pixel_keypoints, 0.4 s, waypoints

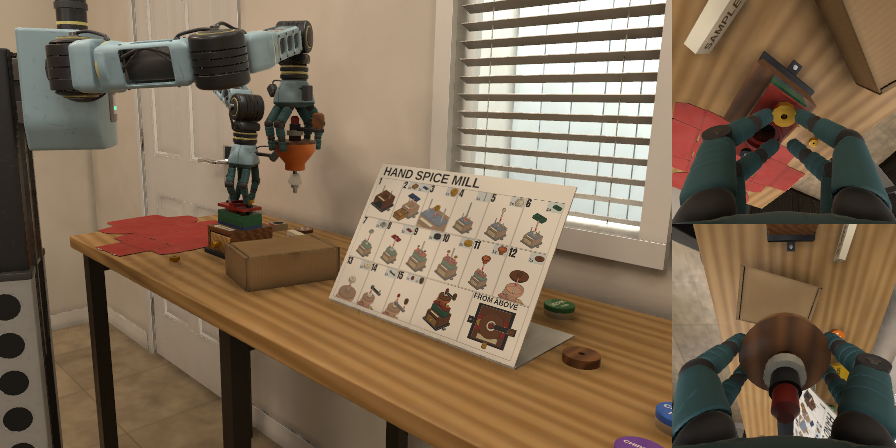R -89 -173 1288, -1 98 21, 75 -14 65, 76, tips 18 -45 131, 19 47 131, -19 47 131, -19 -45 131. L -235 -68 1493, -9 97 23, -21 20 -96, 20, tips 18 18 130, 19 -18 130, -19 -13 129, -19 11 129. Base. Camera 406, 1 -98 -21

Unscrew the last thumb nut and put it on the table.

R458293500443380503472377496t499529497i503456491m503458491r503540491 L409387495411460496404460480t500487496i500519492m500513495r500488495 B500500500
